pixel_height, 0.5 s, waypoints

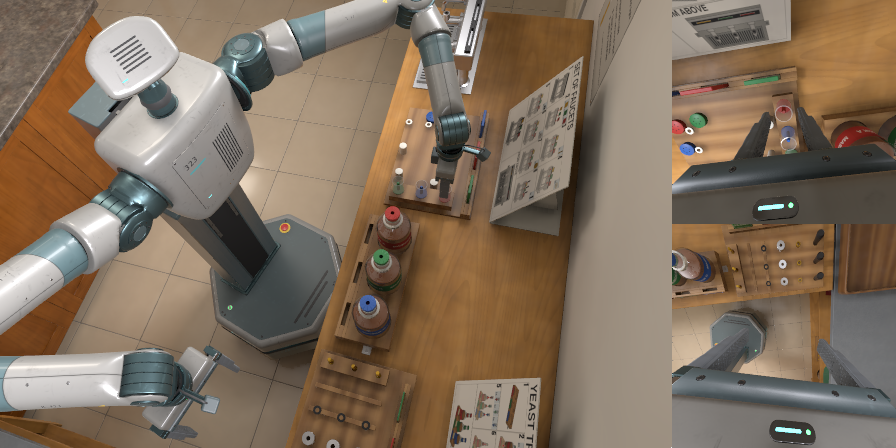R -384 962 123, 0 100 0, -52 0 -85, 128. L 138 1232 723, 0 100 0, -28 0 -96, 51. Base. Camera 1345, -13 89 45, 99 14 0

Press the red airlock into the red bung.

R211398383500500500500 L444192069500500500500 B500500500
